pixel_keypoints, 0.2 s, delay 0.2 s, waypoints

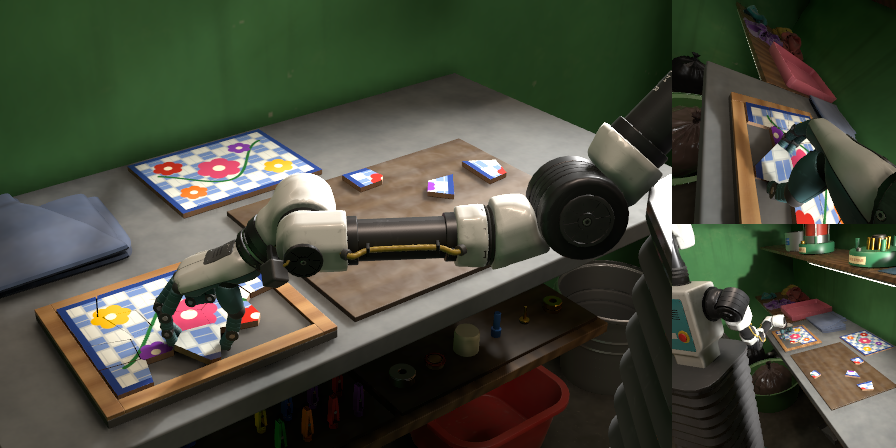R -172 141 1197, -15 85 50, -99 -16 -2, 49, tips 15 14 124, 24 79 126, 6 77 125, -10 43 56, -22 42 51. Base. Camera 1599, -1 -87 -49

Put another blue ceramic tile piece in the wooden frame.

R370546500384670499341660500t500509499i499495500m500496499r500500500l501499501 B501500500
